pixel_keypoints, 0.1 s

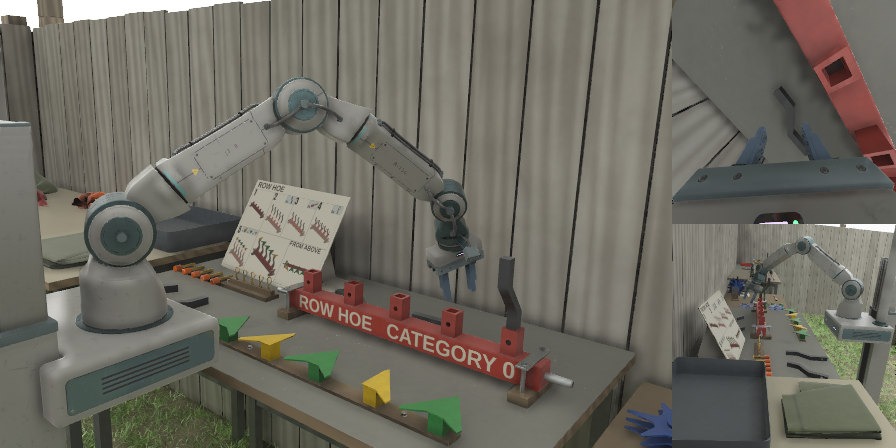R 269 144 1296, 20 86 47, -92 34 -22, 50. Base. Camera 552, 2 -98 -22

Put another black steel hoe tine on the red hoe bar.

R620535515633593521605605522
